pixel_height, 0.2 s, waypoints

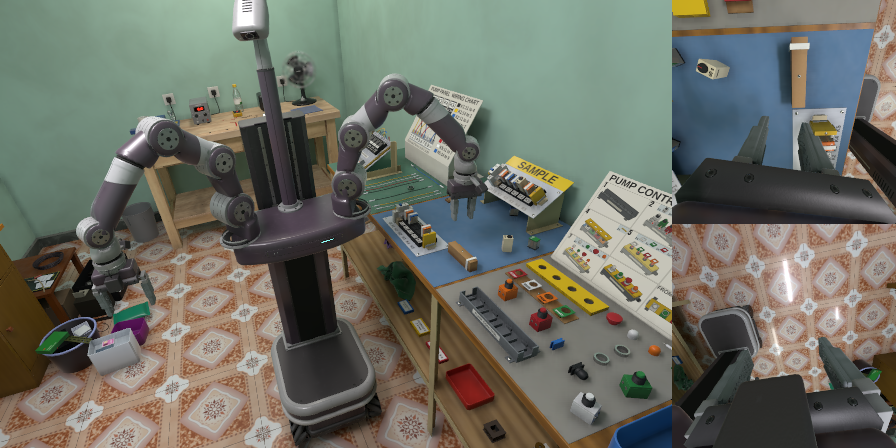R -607 636 760, 0 100 0, -95 0 -30, 94. L 344 642 1079, 0 100 0, -100 0 -9, 42. Base. Camera 776, -5 51 86, 99 10 0

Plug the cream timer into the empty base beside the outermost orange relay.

R130303140500500500500 L482215134500516499500 B500500500
